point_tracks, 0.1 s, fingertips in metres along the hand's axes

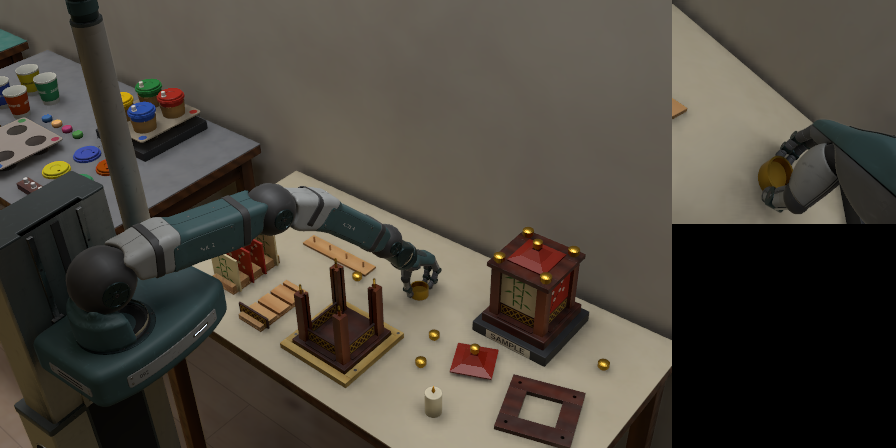R 200 152 2048, 7 81 58, 78 -41 48, 40, tips 15 19 124, 24 73 125, 6 74 125. Base. Camera 1361, -7 -81 -59
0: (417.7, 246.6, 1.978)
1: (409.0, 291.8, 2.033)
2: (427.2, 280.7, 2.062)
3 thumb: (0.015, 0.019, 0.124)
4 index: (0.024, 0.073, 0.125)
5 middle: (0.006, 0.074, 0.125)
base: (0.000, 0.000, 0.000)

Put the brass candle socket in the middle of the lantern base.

0: (417.7, 246.4, 1.977)
1: (411.3, 290.2, 2.037)
2: (425.0, 281.8, 2.058)
3 thumb: (0.016, 0.026, 0.123)
4 index: (0.023, 0.069, 0.125)
5 middle: (0.006, 0.070, 0.124)
base: (0.000, 0.000, 0.001)
